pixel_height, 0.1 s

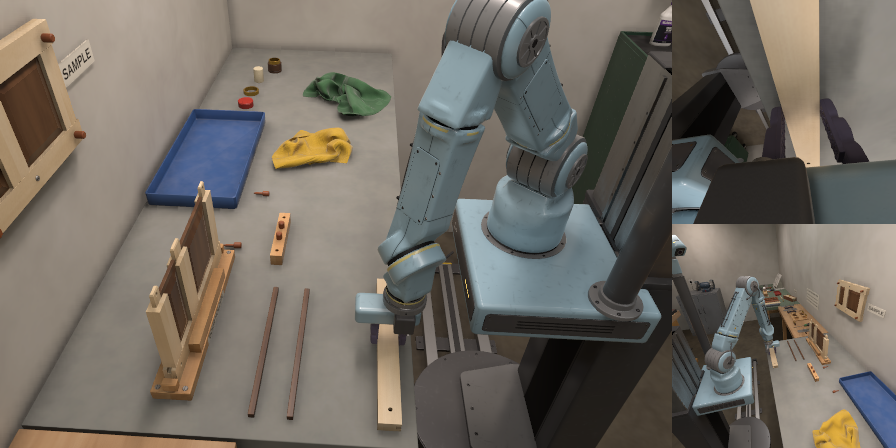R 119 718 575, -1 100 0, -100 -1 5, 35. Base. Camera 745, 1 63 77, 100 -2 0

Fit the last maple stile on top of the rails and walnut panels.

R398335031499500502465
